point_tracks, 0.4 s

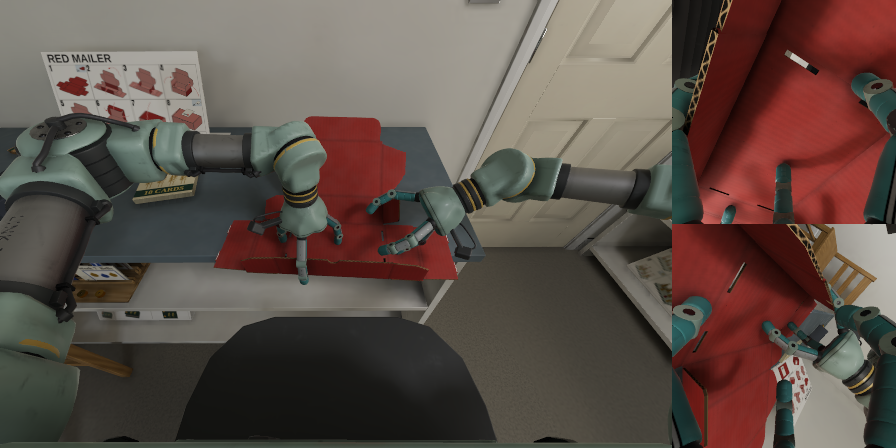R 99 21 514, -84 43 34, -53 -49 -69, 110, tips 0 -74 144, 50 29 147, -50 29 147. L -61 59 558, 0 70 71, -84 -38 38, 126, tips 0 72 147, 60 -35 147, -61 -36 147. Base. Head 0 49. Camera 1276, 0 -66 -75
0: (442.2, 206.5, 0.474)
1: (395.8, 247.3, 0.560)
2: (369.8, 217.3, 0.469)
3: (0.000, -0.074, 0.144)
4: (0.050, 0.029, 0.147)
5: (-0.050, 0.029, 0.147)
10: (301.9, 209.1, 0.473)
11: (281.8, 236.5, 0.586)
12: (335.3, 264.6, 0.531)
13: (0.000, 0.072, 0.147)
14: (0.060, -0.035, 0.147)
15: (-0.061, -0.036, 0.147)
base: (0.000, 0.000, 0.000)
head: (0.001, 0.849)

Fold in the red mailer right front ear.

0: (507.1, 234.5, 0.444)
1: (437.2, 264.2, 0.524)
2: (432.2, 227.5, 0.431)
3: (0.000, -0.070, 0.145)
10: (303.5, 213.9, 0.490)
11: (283.0, 241.1, 0.602)
12: (335.7, 269.2, 0.542)
13: (0.000, 0.072, 0.148)
14: (0.059, -0.035, 0.148)
15: (-0.065, -0.037, 0.147)
